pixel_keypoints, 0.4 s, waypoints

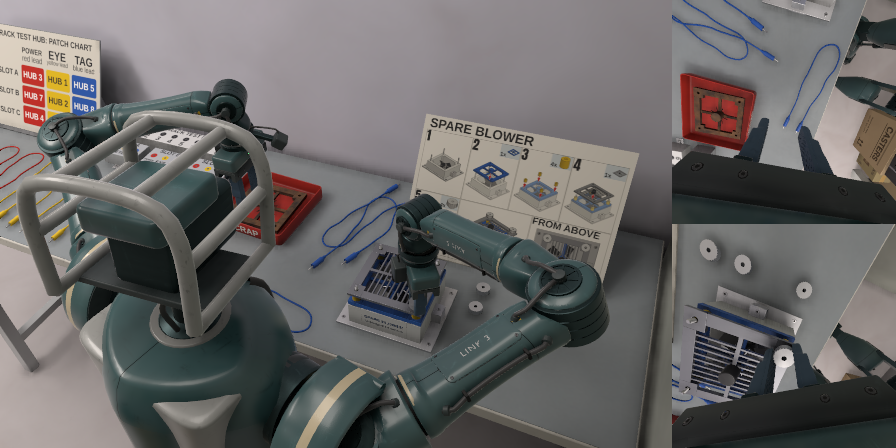R 149 142 1125, 7 74 67, 15 66 -74, 24. L -172 -60 1213, 8 74 66, -44 62 -65, 42. Base. Camera 968, -7 -75 -66

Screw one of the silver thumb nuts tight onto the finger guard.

R581547500585599503575633497 L401378499404468499421440499 B500500500
